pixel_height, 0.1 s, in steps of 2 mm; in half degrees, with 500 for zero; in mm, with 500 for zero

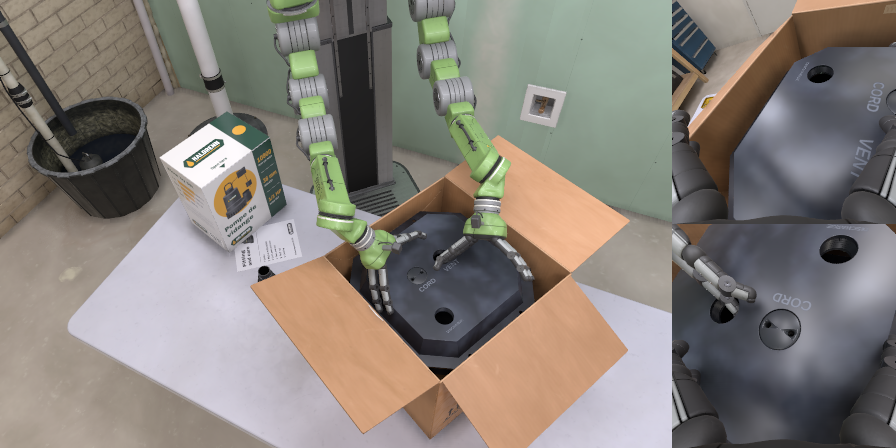R 73 1052 679, 60 79 -14, -45 20 -87, 126, tips 18 -101 127, 18 103 128, -18 103 128, -18 -102 128. L 240 1016 636, -15 57 -81, -87 32 38, 126, tips 19 101 127, 18 -101 129, -18 -101 129, -18 113 117. Camera 1387, -7 78 63, 100 9 0

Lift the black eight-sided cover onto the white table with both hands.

R411268173500495499500t500499499i500482511m500482512r500500499 L476275197497489505500t501500499i500499499m500499499r500501495
